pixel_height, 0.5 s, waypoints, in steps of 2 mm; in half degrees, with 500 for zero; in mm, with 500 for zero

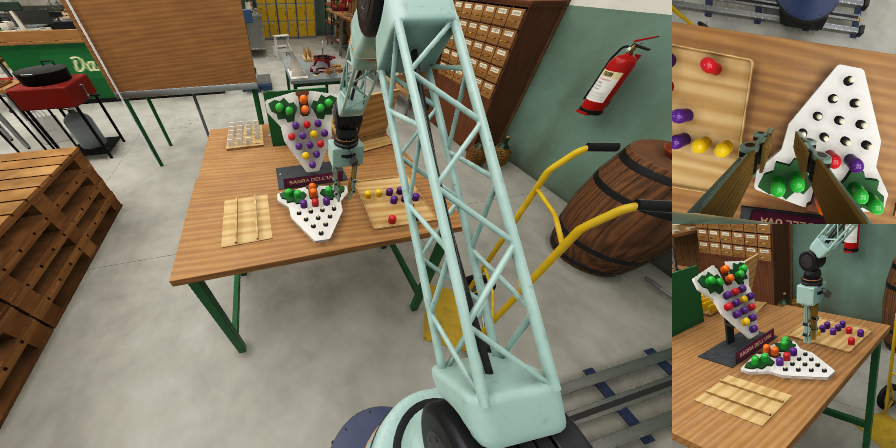R 34 677 871, -1 100 1, -97 0 -23, 40. Camera 1591, 0 70 71, 100 0 0

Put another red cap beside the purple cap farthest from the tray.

R391206453499500499500
